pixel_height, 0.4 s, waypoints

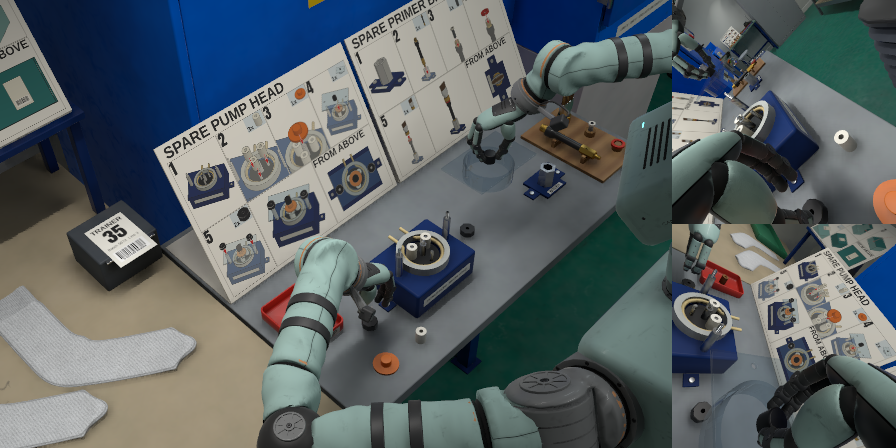R 243 998 1147, 0 100 0, -99 0 10, 14, tips 13 25 104, 20 51 105, 6 52 106. L 32 1092 884, -2 100 0, -65 -1 -76, 27, tips 13 -19 105, 20 -60 106, 5 -59 106. Base. Camera 1160, -2 71 70, 100 3 0

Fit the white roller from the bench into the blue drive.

R489153163500500500487t502516495i498491497m499493497 L420315063500519499501t500500500i500500500m500500500
